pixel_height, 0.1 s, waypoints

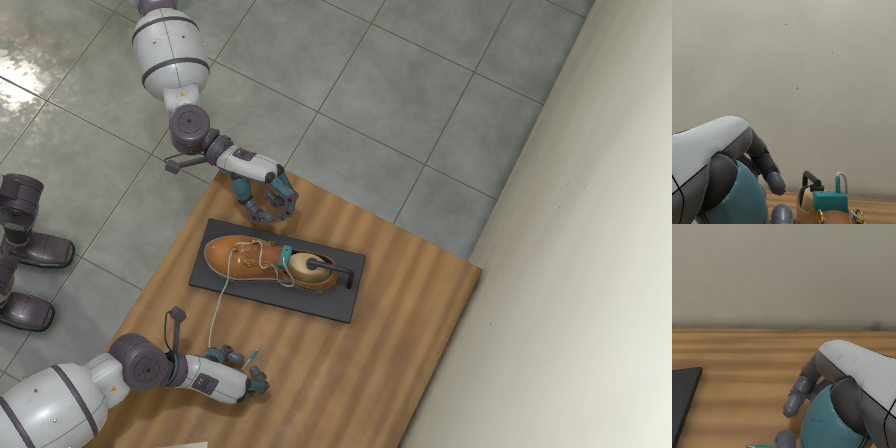R -92 1574 284, 35 85 39, 77 -2 -64, 6, tips 24 39 134, 26 78 135, 9 54 92. L -37 1501 557, 43 57 -70, -81 59 -1, 3, tips 24 -41 133, 27 -75 135, 8 -55 93. Base. Camera 1613, 5 94 34, 100 -5 0

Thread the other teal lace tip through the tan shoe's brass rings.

R247365026499499500499t500500499i500500500m500500500 L278219113500500500501t500501500i500500500m499501500 B500500500
